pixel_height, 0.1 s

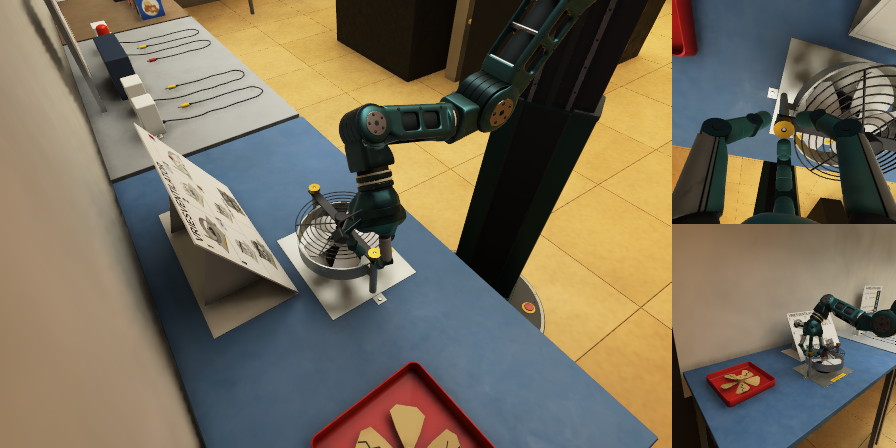R 51 584 481, 0 100 0, -28 0 96, 35, tips 0 -26 152, 22 13 152, -23 13 152. Base. Camera 717, -3 72 69, 100 4 0

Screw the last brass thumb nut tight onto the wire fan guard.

R374245149500501500525t500485500i514508500m487507500 B500500500
